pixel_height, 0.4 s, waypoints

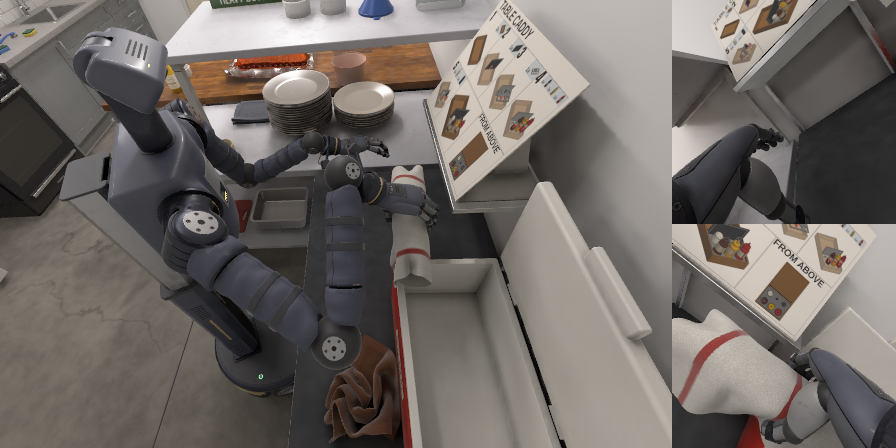R 123 574 459, 23 97 1, 97 -23 0, 63, tips 18 3 124, 21 81 125, 4 81 125, -13 82 121, -28 81 109. L 60 733 847, 53 84 7, -84 54 -9, 96, tips 15 13 122, 21 -106 124, 4 -106 125, -12 -107 122, -28 -105 102. Base. Camera 848, -7 78 62, 100 9 0

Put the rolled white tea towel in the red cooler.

R422251284500501505486t498527498i500487498m500493498r500496500l500498500 L371162115500500500500t500500500i499499500m500500500r500500500l500499500 B500500500
